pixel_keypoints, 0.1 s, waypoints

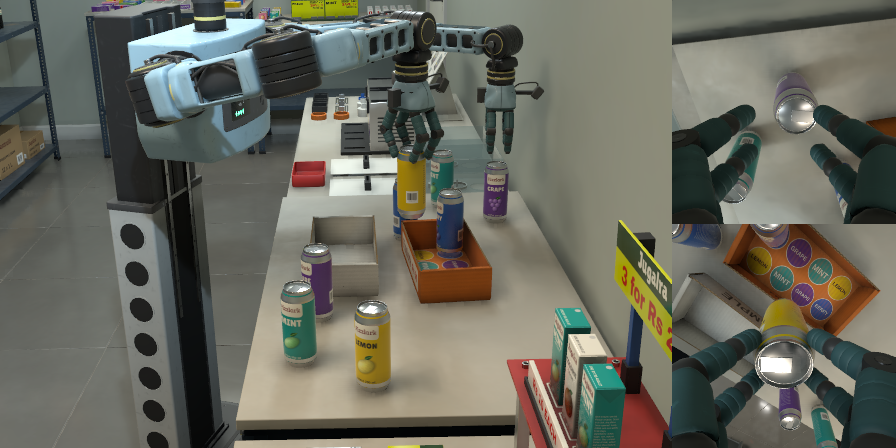R 139 -134 1564, 3 93 36, 65 26 -72, 34, tips 19 -24 130, 19 25 131, -19 24 131, -19 -23 130. L 357 -178 1864, 3 93 36, -13 37 -92, 44, tips 18 30 131, 19 -30 131, -19 -31 131, -19 31 131. Base. Camera 699, -3 -93 -36

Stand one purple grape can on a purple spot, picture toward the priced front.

R583262543571354530592354553t499515495i500475491m500478492r500521492 L662298500661383501659373498t500499500i500501500m500500500r500500500 B500500500
